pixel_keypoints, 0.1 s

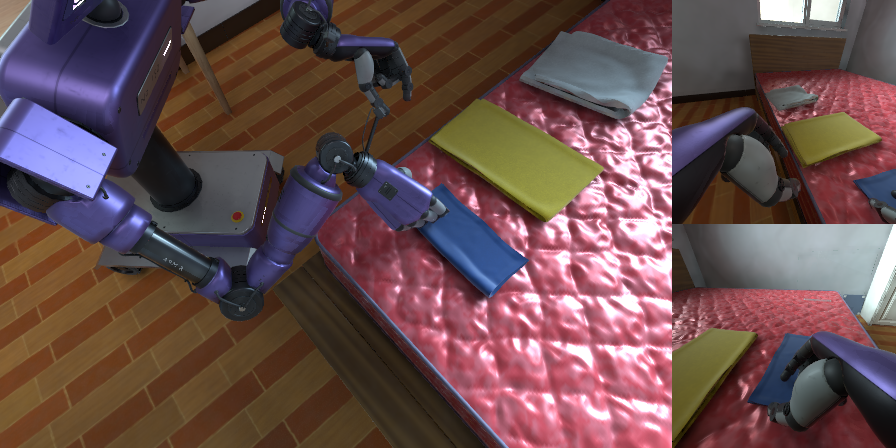R 268 -70 1043, 57 6 82, 58 67 -46, 33, tips 26 41 218, 27 124 219, 11 76 130, -17 70 116, -37 68 104. L 175 -366 1090, 47 77 43, -79 58 -20, 33, tips 26 -40 218, 27 -123 220, 11 -76 130, -17 -70 116, -37 -68 104. Camera 1363, -13 -49 -86

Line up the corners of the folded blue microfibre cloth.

R575459512587459508598474512t500500500i500499500m500500500r500500500l500500499 L541257500t500500500i500500500m499500500r500500500l500500499
